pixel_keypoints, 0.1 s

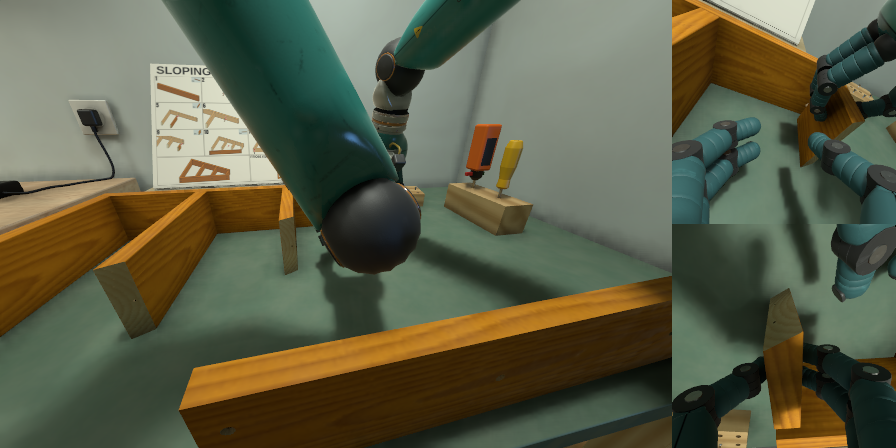R 78 -47 476, -7 79 61, -98 5 -19, 15, tips 0 -17 145, 12 16 146, -12 16 146. L 24 -9 403, 0 -4 100, 91 -40 -1, 40, tips 0 29 146, 12 -28 147, -12 -28 147. Base. Head 0 25. Camera 235, 0 -91 -42

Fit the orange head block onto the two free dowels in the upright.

R546380510539463506530464512t500530484i500472485m500470485 L519494500527482500498500500t500500500i500500500m500500500
